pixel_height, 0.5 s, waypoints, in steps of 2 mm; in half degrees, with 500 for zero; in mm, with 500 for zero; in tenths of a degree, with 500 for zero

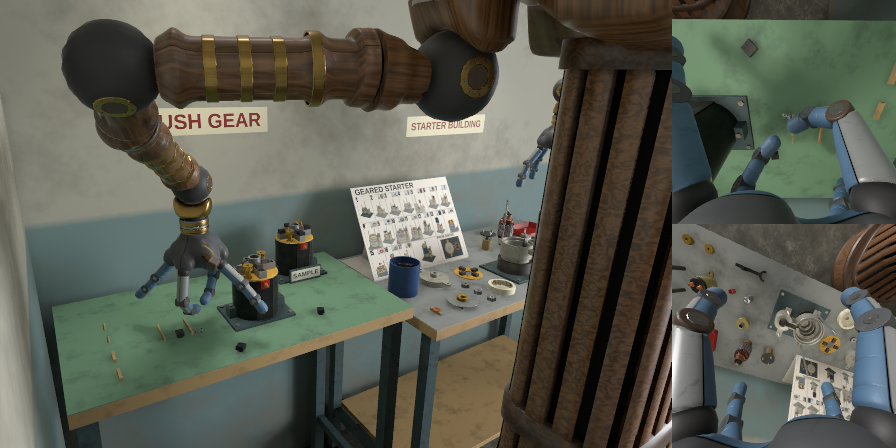R 701 313 1468, 0 100 0, -99 0 -16, 195, tips 0 -110 179, 109 0 179, 0 109 179, -109 0 179. L -287 506 932, 1 100 -1, -21 -1 -98, 21, tips 0 20 163, 146 0 157, 0 -20 163, -146 0 158. Base. Camera 1373, 1 31 95, 100 -3 0

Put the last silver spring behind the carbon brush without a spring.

R551181530500500500500t500500500i500500500m500500500r500500500 L199311428501500500499i500500500m500500500r500500500 B500500500
